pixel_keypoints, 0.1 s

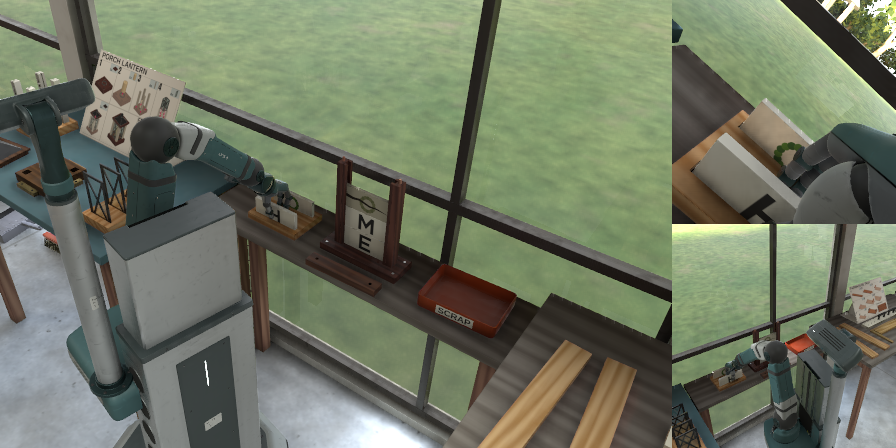R -175 -37 1840, -3 77 63, 59 -49 64, 24, tips 15 28 125, 22 66 126, 4 67 125. Base. Camera 1118, 3 -80 -59

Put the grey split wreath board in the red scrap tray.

R438429500433486499445473502t500496500i500503500m500501500 B500500500
